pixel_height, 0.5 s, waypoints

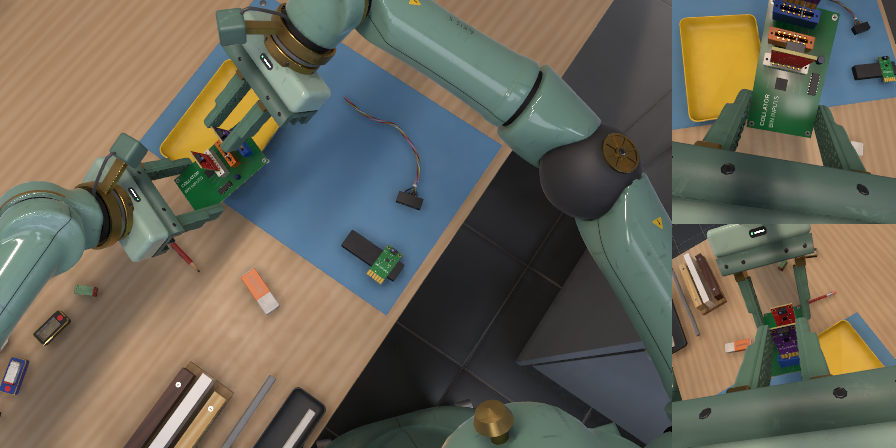R -118 721 276, -61 67 -42, -57 -1 82, 23. L -165 809 234, 56 73 40, 58 1 -82, 59. Camera 938, 0 97 23, 100 0 0

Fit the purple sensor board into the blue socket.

R225130212498500502478 L195189129500500500490
